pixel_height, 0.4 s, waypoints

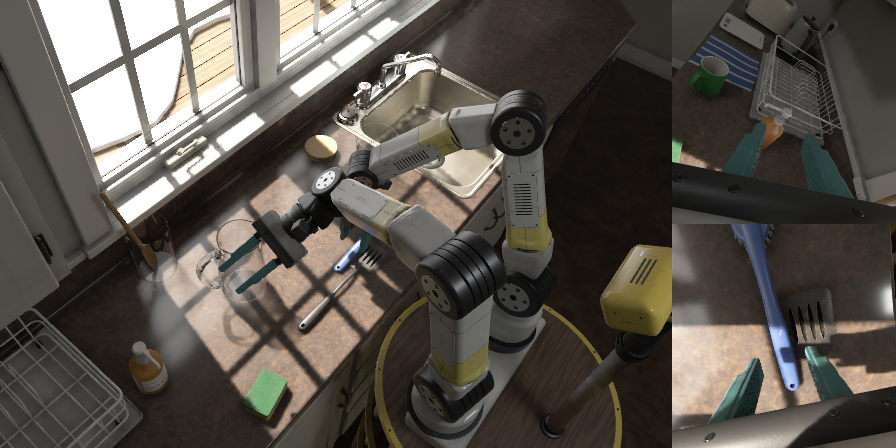R 127 1222 907, 1 100 0, 78 -1 -63, 51. L -135 991 634, -74 49 -46, -66 -38 66, 43. Camera 1294, 5 79 62, 100 -7 0

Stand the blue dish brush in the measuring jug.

R351252018500499501500
